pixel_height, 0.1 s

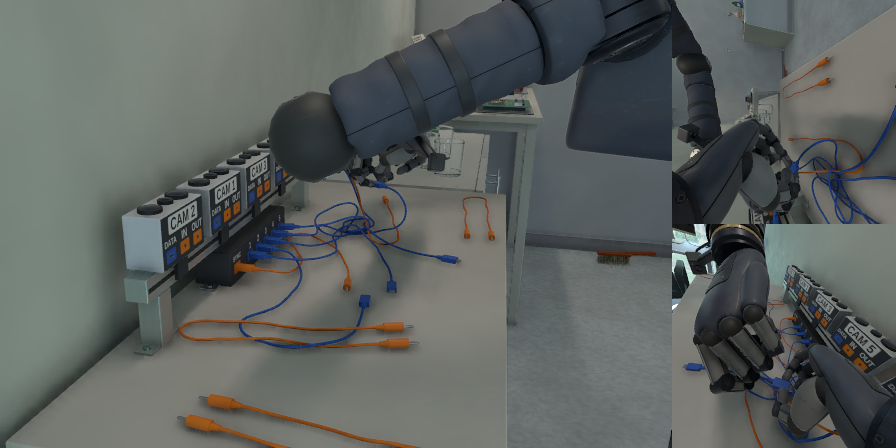R 75 310 1165, 19 94 -29, -75 -5 -66, 3, tips 18 33 106, 19 59 108, 7 44 65, -10 42 58, -22 41 52. L 98 278 1139, -45 73 51, -75 0 -66, 12, tips 18 -28 106, 17 -66 108, 6 -43 74, -10 -40 66, -21 -39 59. Base. Camera 397, 0 31 95, 100 -1 0

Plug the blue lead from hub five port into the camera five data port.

R375188088500500500497t500501499i501496498m500500500r500500500l500500500 L387178111501499500501t500500500i500500500m500500500r500499500l500500500 B500500500
